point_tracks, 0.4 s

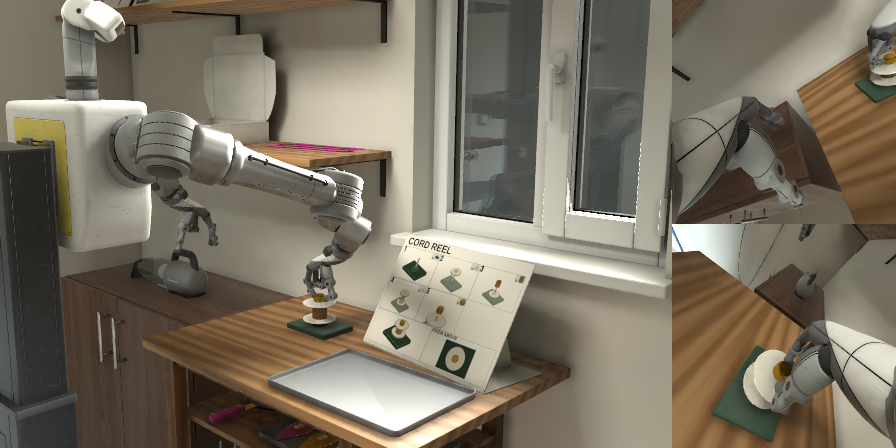R -41 199 2071, 0 98 21, -69 -15 71, 18, tips 16 27 122, 17 75 124, 7 47 80, -11 44 71. L -385 57 2134, 0 98 19, -61 15 -78, 104, tips 9 11 133, 26 -112 135, 7 -113 135, -11 -43 71. Base. Camera 673, -1 -98 -19
0: (319.6, 253.9, 2.046)
1: (324.4, 299.0, 2.057)
2: (314.8, 295.8, 2.084)
3: (0.016, 0.027, 0.122)
4: (0.017, 0.075, 0.124)
5: (0.007, 0.047, 0.080)
6: (-0.011, 0.044, 0.071)
10: (194.3, 200.8, 2.111)
11: (178.5, 247.6, 2.086)
12: (212.1, 240.0, 2.182)
13: (0.009, 0.011, 0.133)
14: (0.026, -0.112, 0.135)
15: (0.007, -0.113, 0.135)
16: (-0.011, -0.043, 0.071)
base: (0.000, 0.000, 0.000)

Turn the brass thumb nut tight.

0: (319.3, 254.2, 2.047)
1: (323.5, 298.9, 2.060)
2: (315.2, 296.5, 2.082)
3: (0.016, 0.032, 0.121)
4: (0.018, 0.070, 0.122)
5: (0.007, 0.047, 0.078)
6: (-0.011, 0.044, 0.069)
10: (194.1, 200.8, 2.112)
11: (178.4, 247.6, 2.086)
12: (211.9, 240.0, 2.183)
15: (0.007, -0.112, 0.135)
